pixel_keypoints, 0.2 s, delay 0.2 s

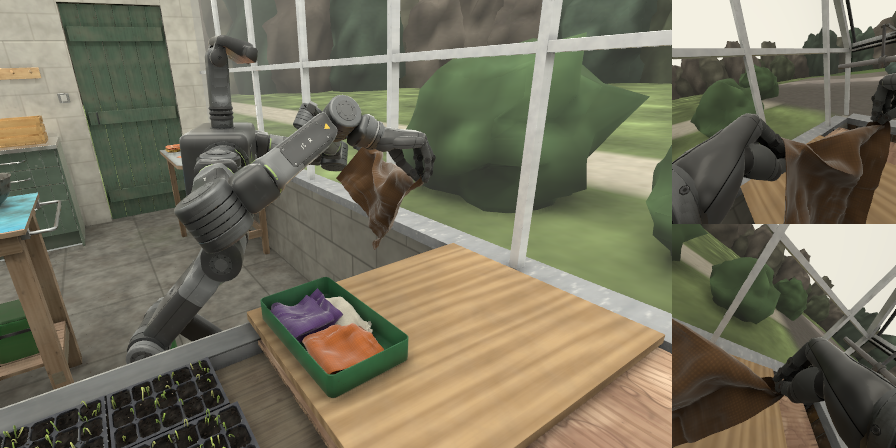R 181 -106 865, 46 79 41, 86 -50 1, 0, tips 13 40 125, 22 50 126, 3 51 125, -12 47 122, -27 49 109. L 103 -188 1083, 48 85 -21, -87 50 3, 0, tips 15 -39 125, 21 -49 125, 4 -48 126, -13 -47 122, -28 -49 109. Base. Camera 1379, -4 -93 -36

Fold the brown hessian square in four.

R563360519579434523586427524t503515495i499492497m500497498l500500500 L506349508525404515532399517t501487496i499506498m500504497r500500500 B500500500
